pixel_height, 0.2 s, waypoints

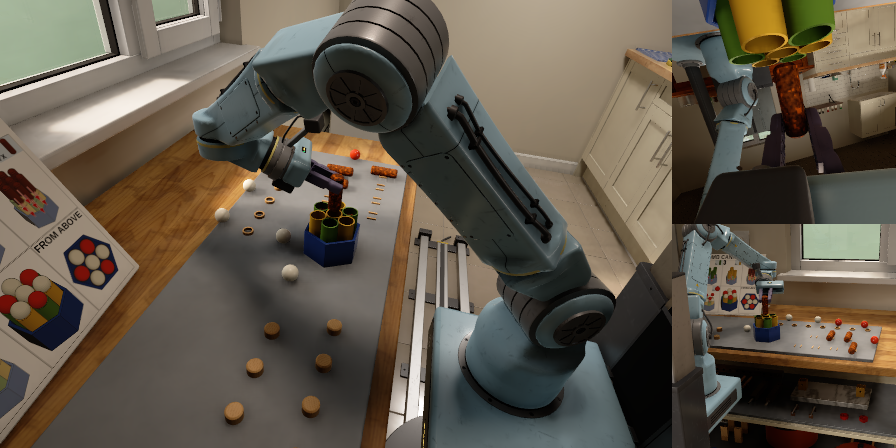R 24 332 568, 90 43 2, -2 -1 100, 22. Base. Camera 495, 5 59 81, 100 -8 0

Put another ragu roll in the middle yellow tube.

R333188156500500500499 B500500500
